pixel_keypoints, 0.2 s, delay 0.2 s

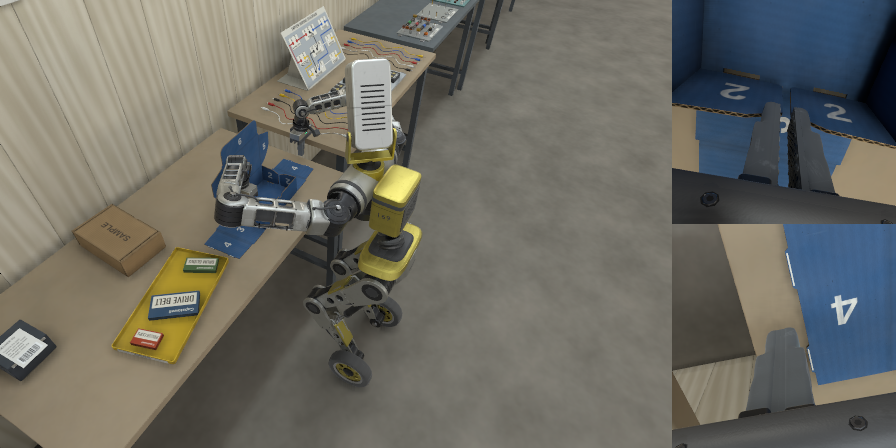R -153 -312 1893, -6 73 68, -43 60 -68, 0. L -339 -56 1605, -3 69 72, 90 34 -28, 8. Base. Camera 1199, 3 -70 -72

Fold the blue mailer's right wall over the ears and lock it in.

R463356501464390501462394501 L404444507412483505403478507 B500500500
